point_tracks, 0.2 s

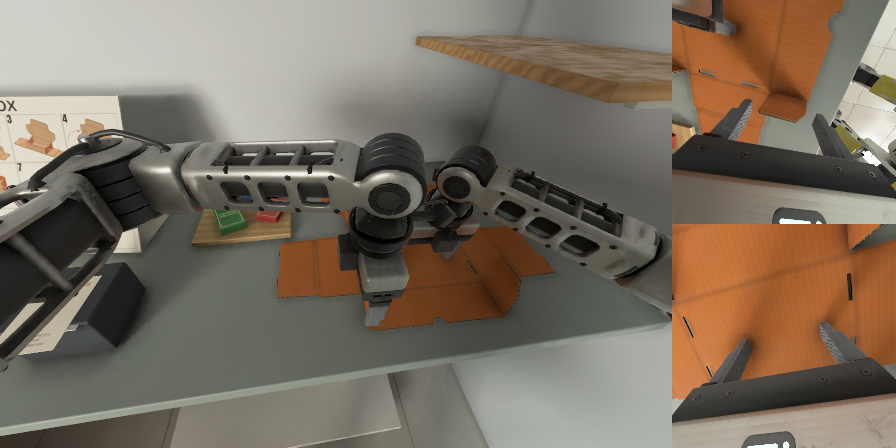R 170 59 518, -2 60 80, 100 -6 7, 95. L 46 97 394, -2 67 74, 10 74 -67, 85. Base. Head 6 40. Camera 394, 0 -77 -64
0: (441.7, 214.6, 0.422)
1: (392.3, 254.7, 0.514)
2: (448.6, 250.6, 0.522)
10: (376.4, 236.6, 0.305)
11: (372.7, 321.4, 0.359)
12: (359.9, 258.3, 0.429)
base: (0.000, 0.000, 0.000)
head: (0.098, 0.698)

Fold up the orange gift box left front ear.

0: (438.6, 221.6, 0.431)
1: (390.6, 260.7, 0.521)
2: (446.5, 256.5, 0.530)
10: (375.7, 231.4, 0.317)
11: (372.2, 314.1, 0.371)
12: (359.9, 253.9, 0.441)
